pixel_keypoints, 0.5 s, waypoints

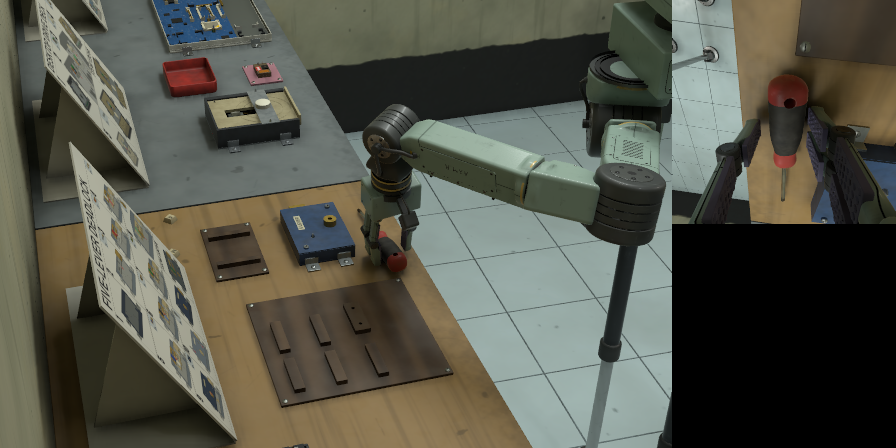R 89 34 1851, 2 69 72, -94 27 -23, 46. Base. Camera 1063, -1 -84 -55

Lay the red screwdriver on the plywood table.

R555428491581495493525518489
